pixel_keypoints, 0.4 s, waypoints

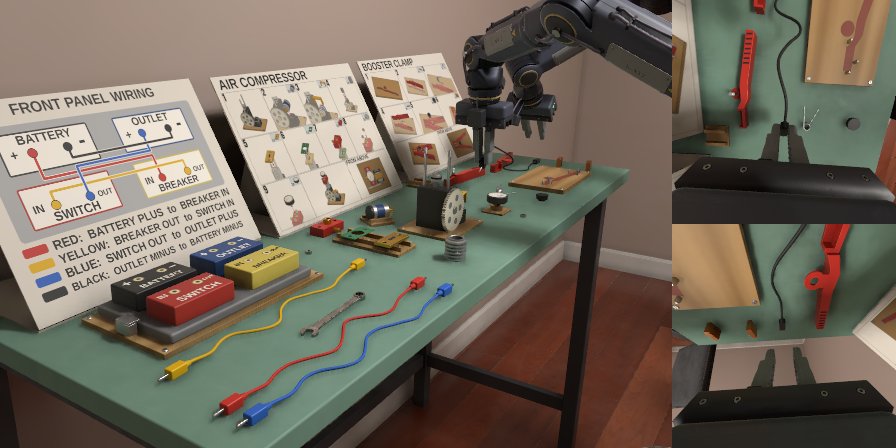R 500 -228 1667, 35 55 76, -84 -17 51, 25. L 318 -144 1432, 7 92 39, 80 19 -58, 11. Base. Camera 374, 0 -95 -30

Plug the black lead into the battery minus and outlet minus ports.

R689322496705369498687367498 L644314495650396502642394498 B500500500
